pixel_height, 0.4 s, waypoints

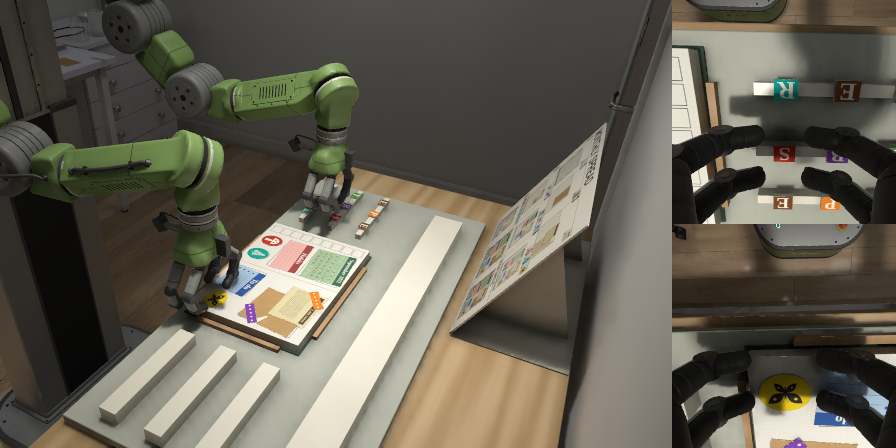R -190 625 748, 0 100 0, 43 0 90, 47, tips 19 -32 131, 18 32 131, -18 33 131, -18 -32 131. L 11 603 1027, 0 100 0, 43 0 90, 28, tips 19 21 131, 18 -22 131, -18 -22 130, -18 22 131. Base. Camera 657, 2 53 85, 100 -5 0

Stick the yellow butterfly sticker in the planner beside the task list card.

R205291042500500500502t500500500i500501499m500499500r500500499 L327205053t500500500i500500500m500499500r500500500 B500500500
